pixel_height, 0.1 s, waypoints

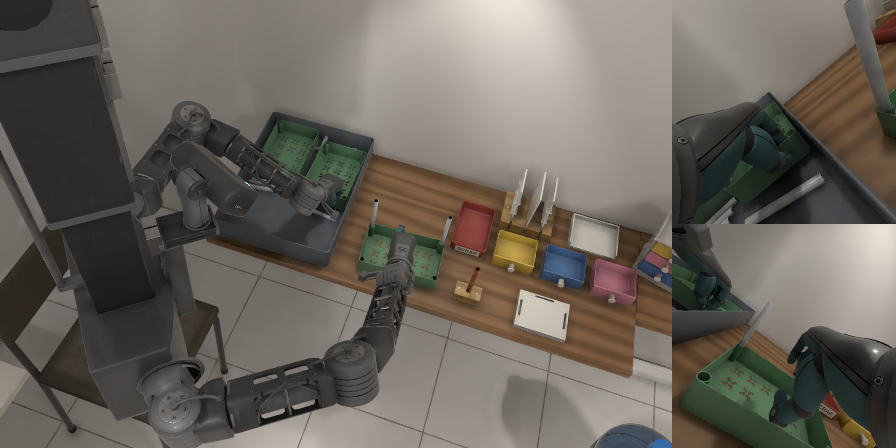R 258 1417 1021, 14 87 47, 21 -49 85, 28, tips 16 17 107, 16 77 108, 7 43 74, -10 40 66. L 86 1454 1217, 10 97 23, -46 25 -85, 0, tips 15 -42 124, 21 -54 125, 5 -52 125, -13 -51 121. Base. Camera 1500, 5 79 61, 100 -6 0

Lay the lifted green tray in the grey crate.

R397249083500500500499t499500500i500500500m500501499r500500499 L334199038505499497500t500463478i498527485m500511493r501504498 B500500500
